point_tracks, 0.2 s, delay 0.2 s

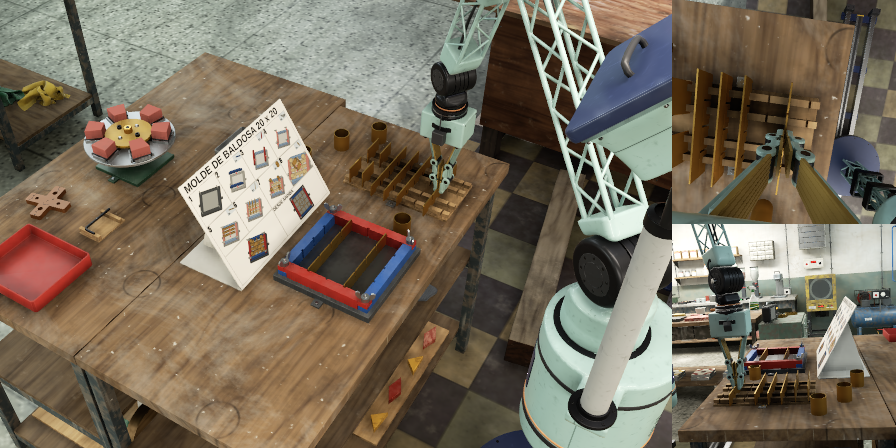R 285 -110 2108, 0 73 68, 85 35 -38, 2. Base. Camera 1403, 0 -73 -68
0: (444.0, 147.1, 2.026)
1: (436.2, 181.1, 2.112)
2: (443.6, 183.8, 2.104)
base: (0.000, 0.000, 0.000)

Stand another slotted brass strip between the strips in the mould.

0: (444.8, 141.0, 2.013)
1: (437.2, 175.5, 2.098)
2: (443.9, 178.0, 2.091)
